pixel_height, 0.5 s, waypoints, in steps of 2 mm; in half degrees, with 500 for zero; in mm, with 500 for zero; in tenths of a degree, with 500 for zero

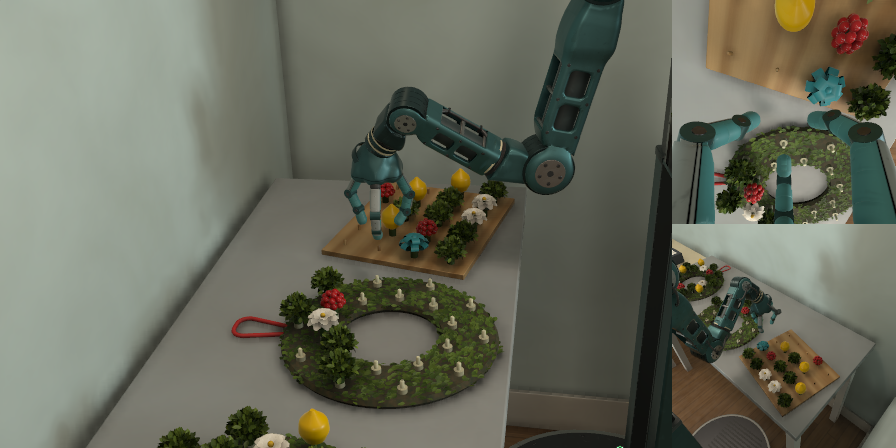R 33 736 1448, 0 100 0, 79 0 -61, 61, tips 0 -39 152, 34 19 152, -34 20 152. Base. Camera 1695, -3 45 89, 100 7 0

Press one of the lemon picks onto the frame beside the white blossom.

R390195475501510500501t500501500i500500500m500500500 B500500500
